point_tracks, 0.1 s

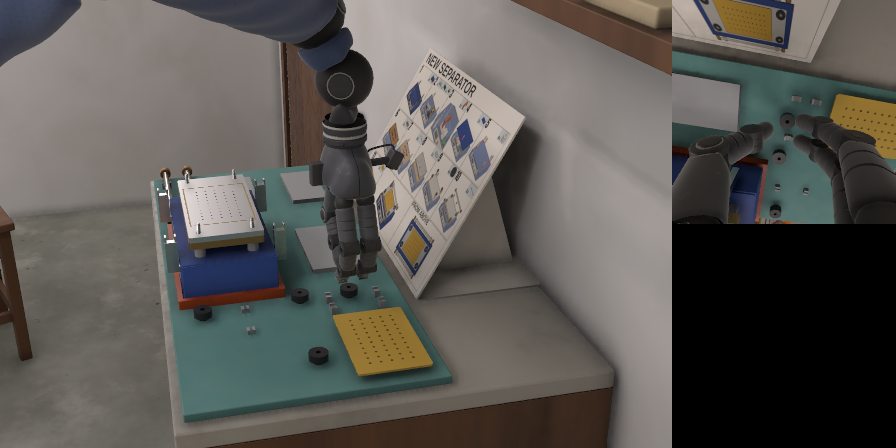R 15 51 1314, 2 91 41, 32 38 -87, 27, tips 0 -25 176, 15 24 178, -15 24 178. Base. Camera 650, -2 -91 -41
0: (344.4, 180.1, 1.265)
1: (340.1, 252.2, 1.335)
2: (351.1, 265.8, 1.294)
3: (0.000, -0.025, 0.176)
4: (0.015, 0.024, 0.178)
5: (-0.015, 0.024, 0.178)
base: (0.000, 0.000, 0.000)

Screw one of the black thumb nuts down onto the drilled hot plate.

0: (346.8, 191.3, 1.270)
1: (341.9, 262.6, 1.339)
2: (353.8, 276.4, 1.298)
3: (0.000, -0.026, 0.177)
5: (-0.015, 0.025, 0.178)
